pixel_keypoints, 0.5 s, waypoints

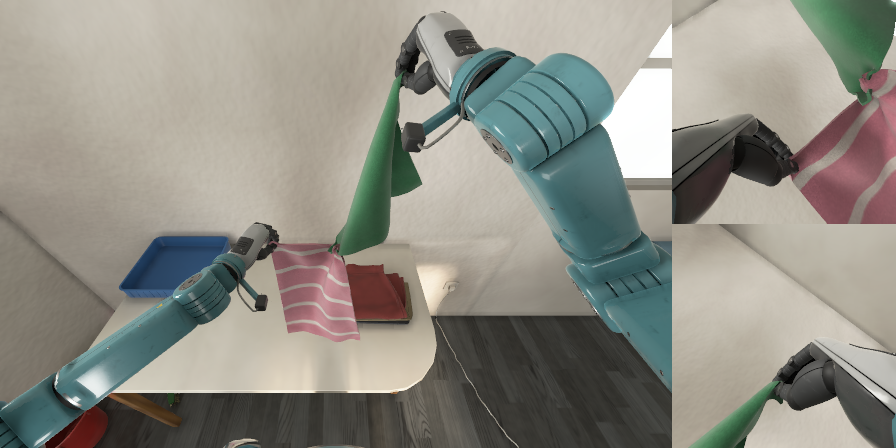R 104 -220 377, -18 -16 97, -11 -98 -18, 0, tips 15 46 121, 22 55 126, 6 54 124. L -157 47 625, 17 12 98, -20 98 -9, 0, tips 19 -42 124, 21 -55 125, 6 -47 122. Base. Head 0 42. Camera 1011, 0 -74 -67

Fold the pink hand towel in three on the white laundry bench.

R620210499569290499568269499t506529482i498475486m499490494 L411523499t502465480i499526487m499505497 B506511500
